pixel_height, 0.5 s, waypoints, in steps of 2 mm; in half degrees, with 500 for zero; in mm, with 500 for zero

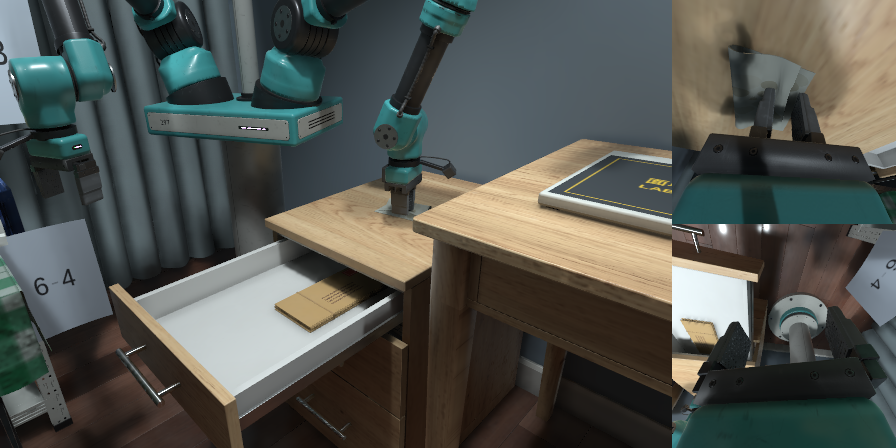R -485 260 775, 0 100 0, -91 0 42, 94. L 143 389 985, 0 100 1, -51 1 -86, 24. Camera 1011, -1 40 92, 100 3 0

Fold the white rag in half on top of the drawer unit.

R070191376 L402209306500500500496
